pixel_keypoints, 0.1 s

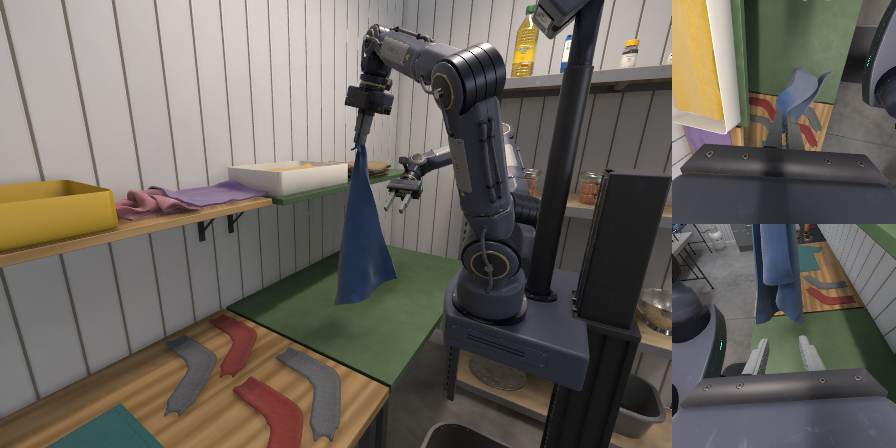R 195 -53 1073, -48 73 -49, -81 -16 56, 43. L 63 -222 837, -20 90 39, 79 39 -48, 5. Base. Camera 585, 1 -96 -27

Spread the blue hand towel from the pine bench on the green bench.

R570439500566477500548473500 L534300500526373502520370498 B500500500
